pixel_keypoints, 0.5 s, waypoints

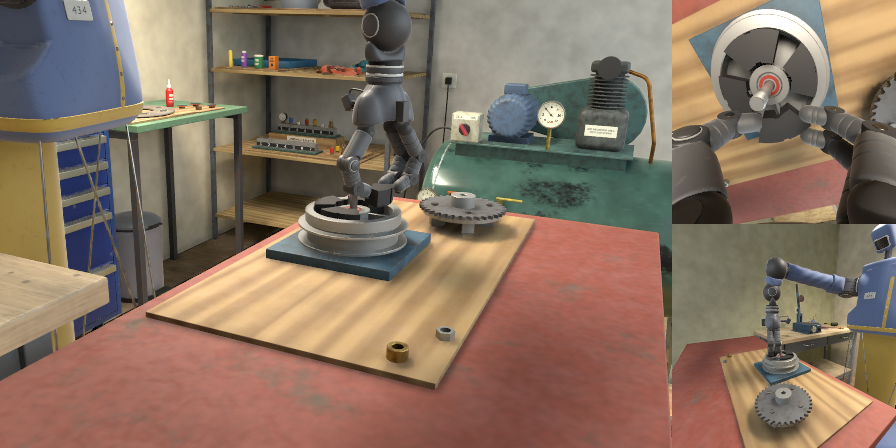R 72 -52 1075, -2 96 29, 74 -18 65, 43, tips 0 -36 160, 15 27 159, -15 32 159. Camera 374, 3 -96 -29

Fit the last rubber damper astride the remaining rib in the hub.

R544362505531472509551465500t500505499i500494497m500498499
